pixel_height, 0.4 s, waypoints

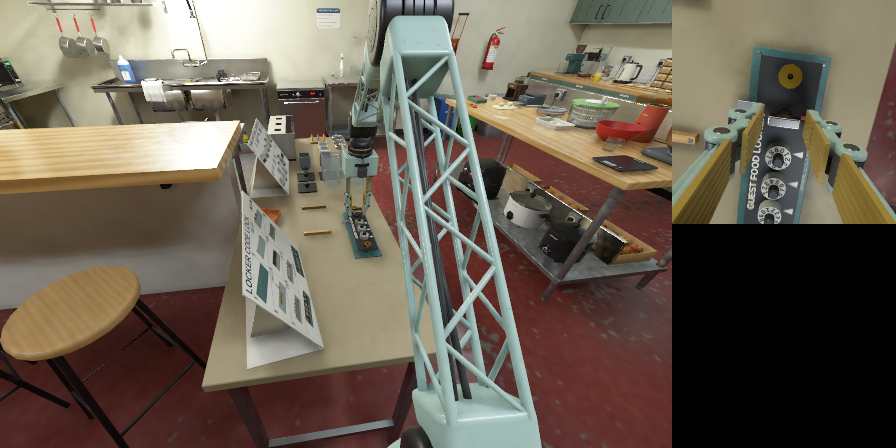R 87 610 947, 0 100 0, 99 0 14, 48. Base. Head -31 36. Camera 680, 0 59 81, 100 0 0

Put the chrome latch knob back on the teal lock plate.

R356206080500500500540 B500500500
